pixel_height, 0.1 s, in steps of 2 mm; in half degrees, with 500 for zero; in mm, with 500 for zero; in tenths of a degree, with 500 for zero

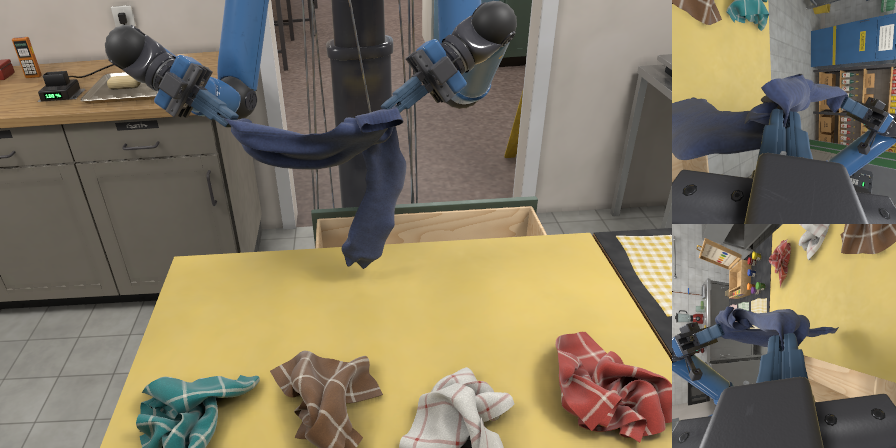R -215 392 967, 78 47 -42, -59 78 -21, 3. L 66 392 963, -81 47 -35, -56 -81 20, 4. Base. Camera 1547, -4 54 84, 100 7 0

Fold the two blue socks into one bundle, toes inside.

R226117578500500500497 L398106577500500500501 B500500500
